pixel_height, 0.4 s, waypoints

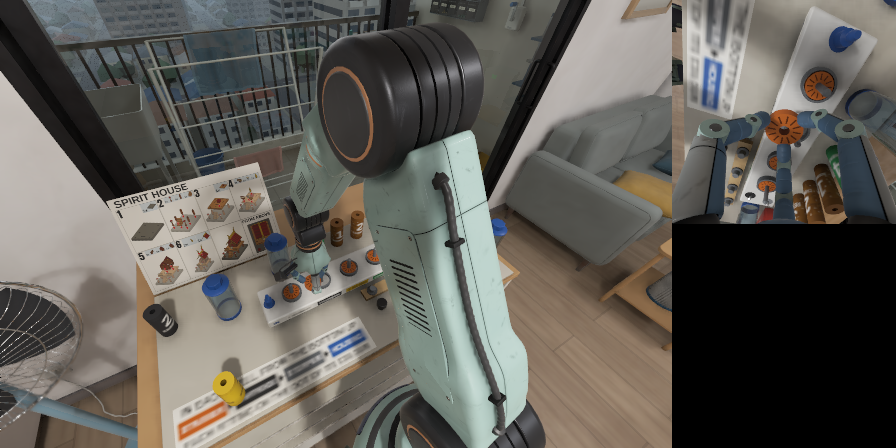R -63 620 404, -1 100 -1, -31 1 95, 37, tips 0 -26 146, 22 13 145, -24 14 146. Base. Camera 749, 0 71 70, 100 0 0

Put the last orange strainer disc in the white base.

R319264129502499499485t500511496i486494494m515492494 B500500500
